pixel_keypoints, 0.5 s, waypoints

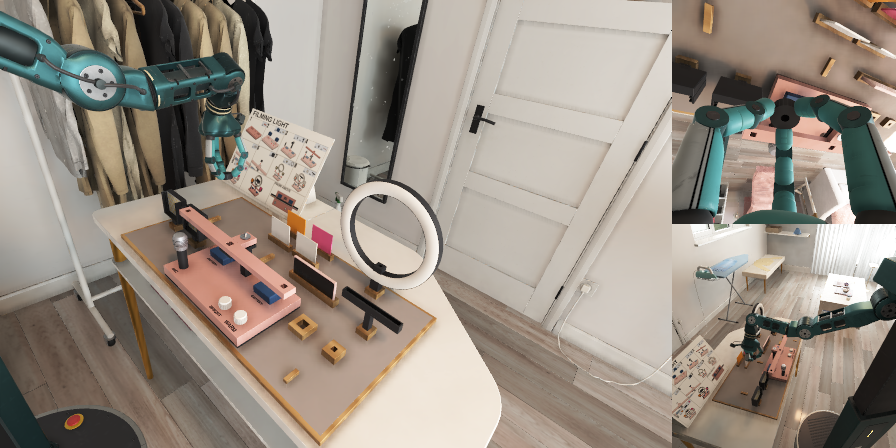R -282 -134 893, 1 92 40, 65 30 -70, 24, tips 0 -19 152, 18 10 152, -18 10 152. Base. Camera 595, 11 -85 -51

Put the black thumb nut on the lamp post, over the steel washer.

R399382391399454398405460413t500511495i485491492m514495493 B500500500
